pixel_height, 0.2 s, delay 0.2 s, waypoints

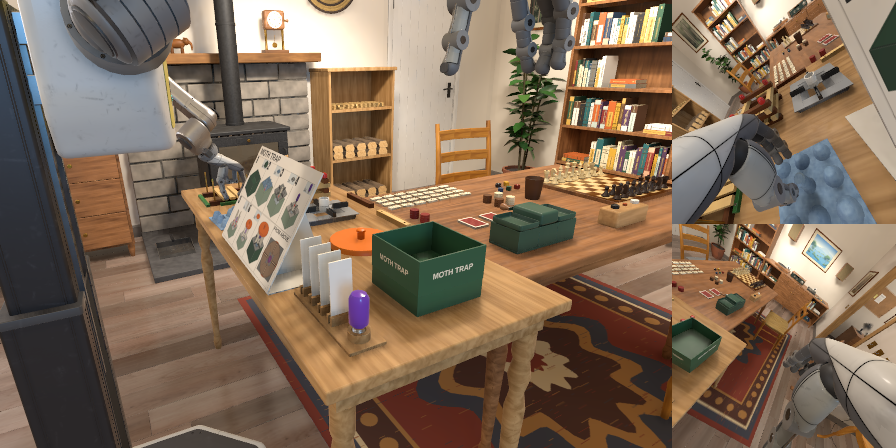R 161 -2 477, 0 100 0, 90 0 43, 104, tips 9 -10 133, 25 112 135, 7 113 135, -11 113 131. L -349 396 1396, 0 100 0, -76 0 -65, 36, tips 14 -25 134, 26 -77 136, 7 -77 135, -11 -43 71. Base. Camera 487, -1 34 94, 100 2 0

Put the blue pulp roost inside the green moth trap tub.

L234206046500501500499t500499500m500501500r500500500 B500500500
